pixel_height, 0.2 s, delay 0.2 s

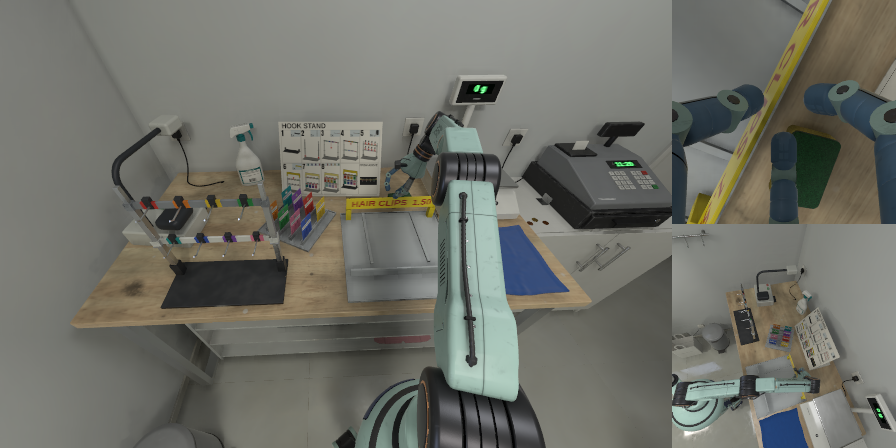R 211 547 715, -41 91 -2, -5 0 100, 30, tips 0 -23 146, 20 11 147, -20 11 146. Base. Camera 678, 0 71 71, 100 0 0

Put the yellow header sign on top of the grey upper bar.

R393195108500500500501t500500500i500500500m500500500 B500500500
